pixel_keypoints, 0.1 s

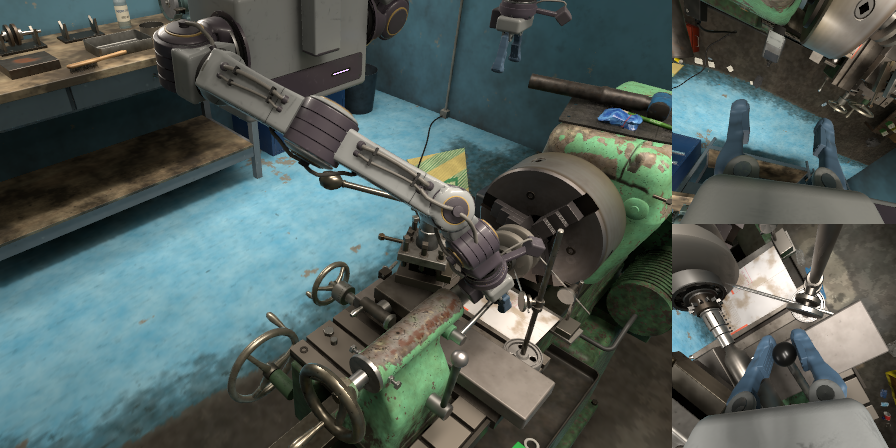R 277 128 854, 44 56 70, 46 54 -71, 16. L 350 -334 1020, -1 80 60, -62 46 -63, 72. Base. Camera 1654, 1 -80 -60

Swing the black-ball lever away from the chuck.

R643551488654597486665612492 L682163500 B500500500
